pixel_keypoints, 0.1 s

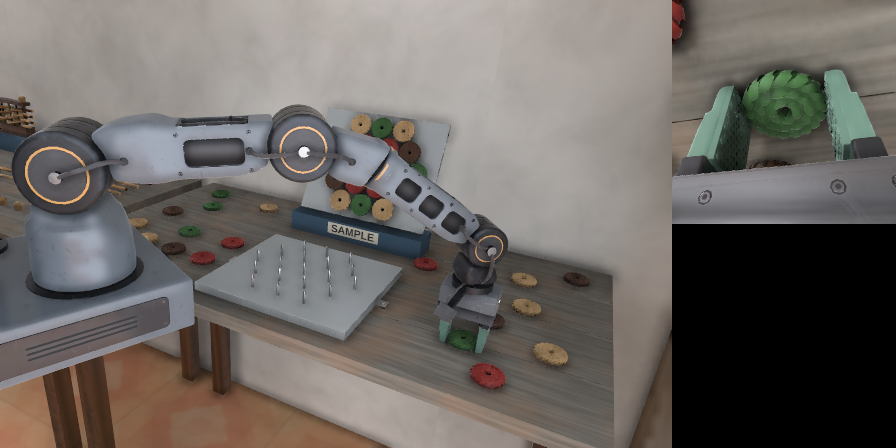R 227 201 904, -6 93 37, -89 -21 41, 53. Base. Camera 524, 6 -93 -37

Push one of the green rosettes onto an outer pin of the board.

R637565493645662496609647491
